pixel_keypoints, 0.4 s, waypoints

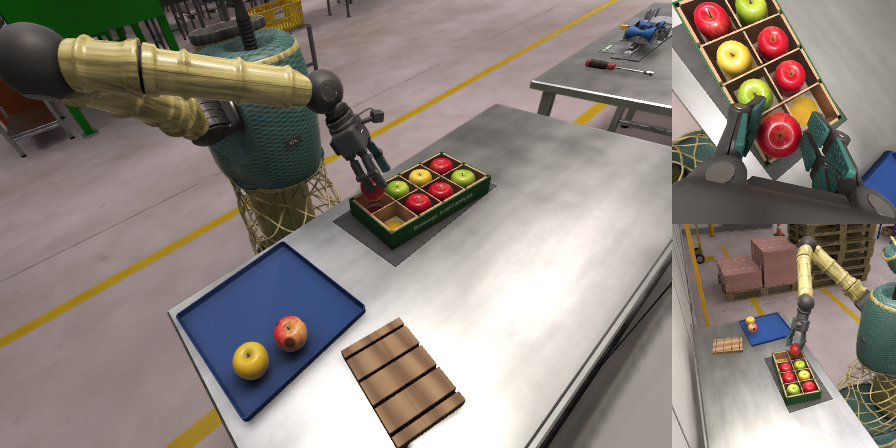R 98 -116 810, 55 68 48, -22 67 -70, 57. Camera 599, -14 -73 -67

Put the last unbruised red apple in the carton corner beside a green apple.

R514371505542418502538443508
